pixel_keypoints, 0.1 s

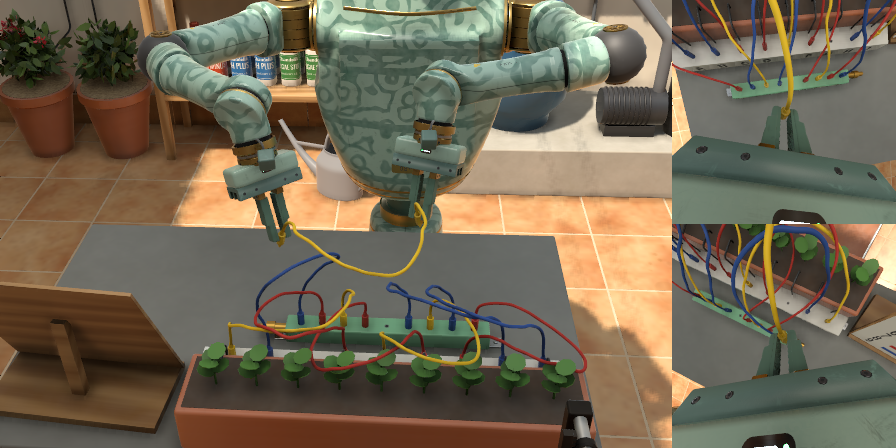R -91 12 1285, 25 93 27, -84 34 -41, 11. L 142 -21 1358, -14 96 23, -90 -22 37, 11. Base. Camera 993, -3 -82 -57

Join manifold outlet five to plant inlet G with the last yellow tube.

R424442509456543495445550498 L584404516566506501578509504 B500500500
